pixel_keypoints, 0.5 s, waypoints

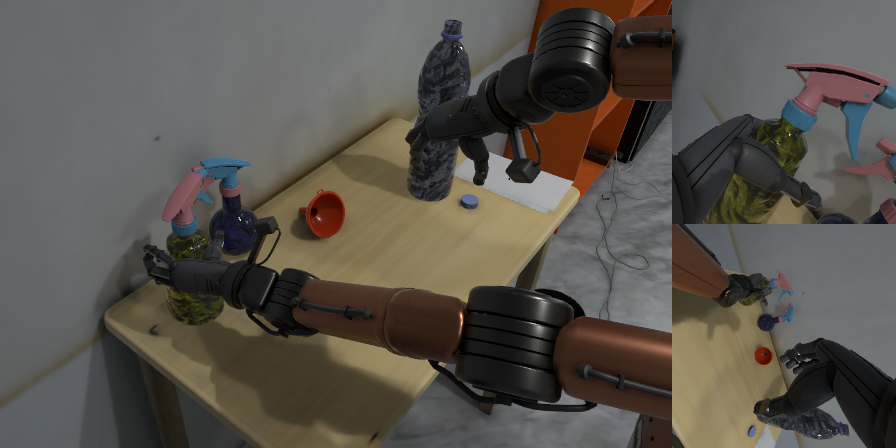R 136 -66 727, 13 54 83, -89 -30 33, 61, tips 13 3 105, 18 75 106, 3 76 105, -11 76 102. L -220 29 879, -39 -45 81, 92 -23 31, 81, tips 13 12 102, 17 -90 104, 3 -90 105, -10 -90 102. Camera 1421, 3 -77 -63

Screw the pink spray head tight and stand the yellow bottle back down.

R614311500641429501582405499t500500500i500501500m500501500r500501500 L368599492t500495501i500499499m500500500r500500500
